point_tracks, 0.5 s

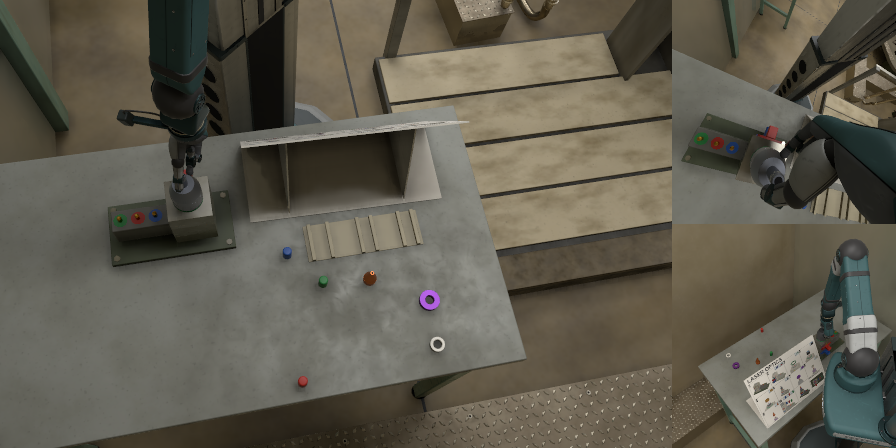R -274 -88 1183, -18 82 54, 12 -52 84, 30, tips 15 14 124, 15 73 125, 7 45 63. Base. Camera 1296, 8 -36 -93
0: (187.8, 114.4, 1.119)
1: (179.8, 181.3, 1.162)
2: (188.5, 168.5, 1.205)
3: (0.015, 0.014, 0.124)
4: (0.015, 0.073, 0.125)
5: (0.007, 0.045, 0.063)
base: (0.000, 0.000, 0.000)

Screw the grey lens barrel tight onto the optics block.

0: (188.4, 114.8, 1.122)
1: (179.2, 182.8, 1.160)
2: (189.2, 168.4, 1.210)
3: (0.015, 0.011, 0.124)
4: (0.015, 0.083, 0.125)
5: (0.007, 0.044, 0.073)
